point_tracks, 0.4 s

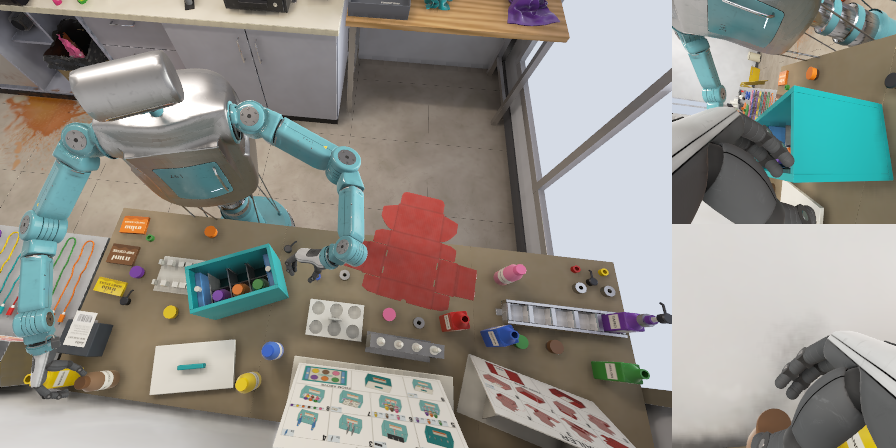R -787 476 924, 46 63 62, -55 75 -36, 48, tips 15 15 124, 22 78 125, 4 78 125. L -104 156 957, -29 72 63, 88 46 -13, 43, tips 15 -18 125, 21 -76 126, 4 -75 125. Base. Camera 1205, -1 -38 -93
0: (28.4, 368.3, 0.850)
1: (81.3, 371.5, 0.937)
2: (61.8, 392.8, 0.912)
3: (0.015, 0.015, 0.124)
4: (0.022, 0.078, 0.125)
5: (0.004, 0.078, 0.125)
10: (310.7, 247.3, 0.882)
11: (310.2, 278.3, 0.953)
12: (292.7, 268.6, 0.961)
13: (0.015, -0.018, 0.125)
14: (0.021, -0.076, 0.126)
15: (0.004, -0.075, 0.125)
base: (0.000, 0.000, 0.000)

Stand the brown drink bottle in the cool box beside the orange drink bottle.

0: (32.3, 367.9, 0.861)
1: (84.1, 371.1, 0.948)
2: (65.0, 392.2, 0.923)
4: (0.022, 0.079, 0.125)
10: (310.7, 247.2, 0.882)
11: (310.1, 278.2, 0.953)
12: (292.7, 268.5, 0.961)
